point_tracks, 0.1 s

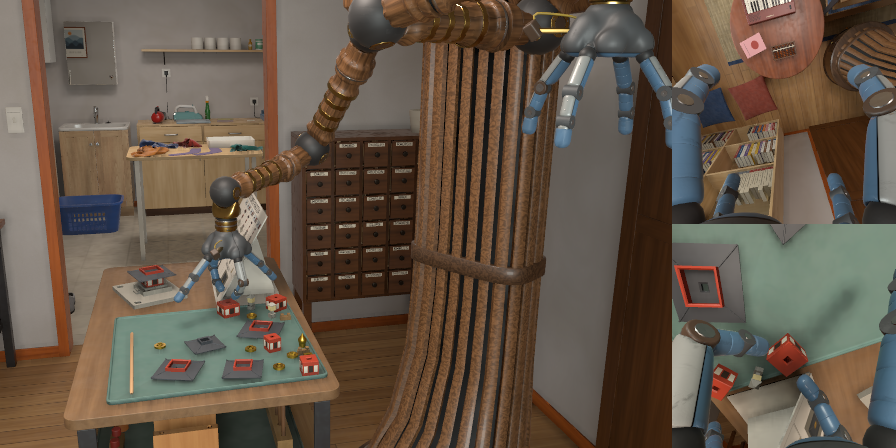R -296 188 1826, -2 97 25, -62 -21 75, 56, tips 0 -38 169, 146 0 158, 0 38 169, -146 0 157. L 392 -141 1004, -1 97 25, -72 -18 67, 195, tips 0 110 179, 110 0 179, 0 -110 179, -110 0 179. Base. Camera 721, 1 -97 -25
0: (225.8, 249.8, 1.796)
1: (234.0, 295.8, 1.797)
2: (220.0, 287.9, 1.854)
3: (0.000, -0.038, 0.169)
4: (0.146, 0.000, 0.158)
5: (0.000, 0.038, 0.169)
6: (-0.146, 0.000, 0.157)
10: (604.4, 46.7, 0.974)
11: (530.3, 123.5, 1.076)
12: (671.3, 135.8, 0.931)
13: (0.000, 0.110, 0.179)
14: (0.110, 0.000, 0.179)
15: (0.000, -0.110, 0.179)
16: (-0.110, 0.000, 0.179)
base: (0.000, 0.000, 0.000)

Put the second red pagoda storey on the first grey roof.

0: (225.3, 250.5, 1.813)
1: (233.9, 296.0, 1.814)
2: (220.0, 288.5, 1.871)
3: (0.000, -0.037, 0.169)
4: (0.145, 0.000, 0.158)
5: (0.000, 0.037, 0.170)
6: (-0.147, 0.000, 0.157)
10: (604.3, 46.6, 0.973)
11: (530.3, 123.4, 1.076)
12: (671.4, 135.6, 0.931)
